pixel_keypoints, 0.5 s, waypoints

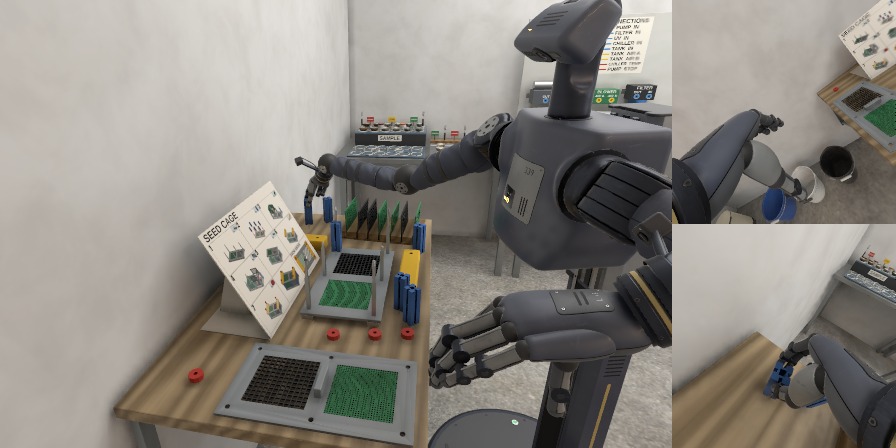R -108 -85 1612, -31 88 35, -6 -39 92, 24, tips 15 27 124, 24 66 125, 6 66 125, -10 40 60, -21 40 55. L 157 154 400, -26 85 45, 94 34 -10, 96, tips 15 12 123, 21 -106 124, 4 -106 125, -13 -107 122, -28 -104 102. Base. Camera 647, -3 -92 -40

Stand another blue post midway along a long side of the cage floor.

R481411488472456492472452484t502522493i499491498m500489496r500500497l500501496 L721589500
